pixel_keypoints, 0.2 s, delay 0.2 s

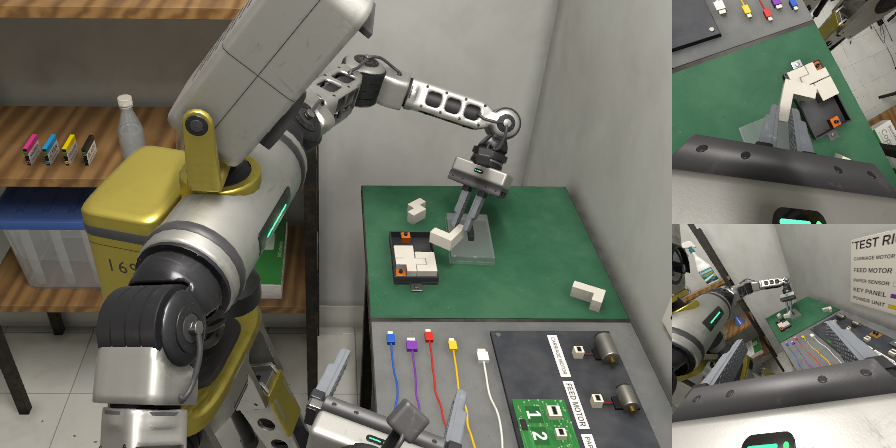R 62 158 688, 30 -42 86, 94 30 -18, 110. L 248 -1 1374, -36 93 10, -80 -36 48, 15. Base. Camera 880, 1 -80 -60

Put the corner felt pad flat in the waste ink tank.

R530862500 L632428482590488509595501505 B500500500
